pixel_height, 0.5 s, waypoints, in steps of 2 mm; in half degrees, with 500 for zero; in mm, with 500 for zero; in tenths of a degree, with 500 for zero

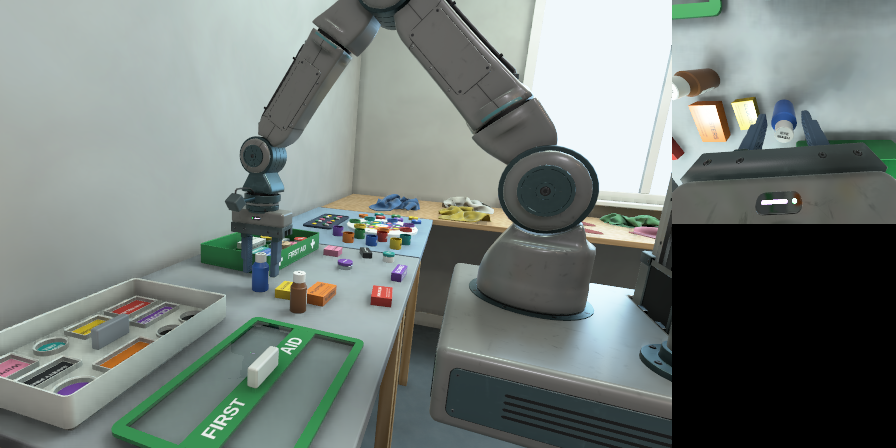R -136 252 729, 0 100 0, -96 0 30, 49. Base. Camera 1097, 1 20 98, 100 -6 0

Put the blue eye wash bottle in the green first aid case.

R260265424501500499481 B500500500
